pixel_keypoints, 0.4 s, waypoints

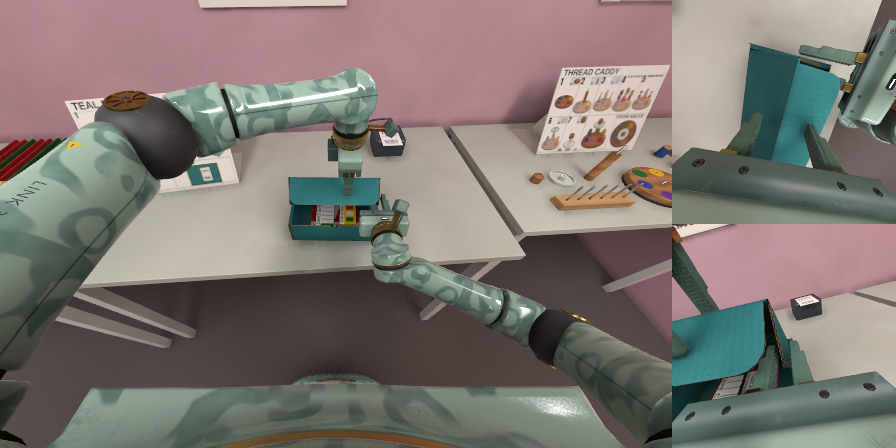R 112 -67 605, 0 -69 73, 100 -1 0, 18. L 28 -109 555, 0 48 87, 1 87 -48, 60. Base. Head 0 53. Camera 1374, 0 -60 -80

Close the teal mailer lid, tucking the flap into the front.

R566516412540478445558474450 L513374501511452501510415501 B500500500
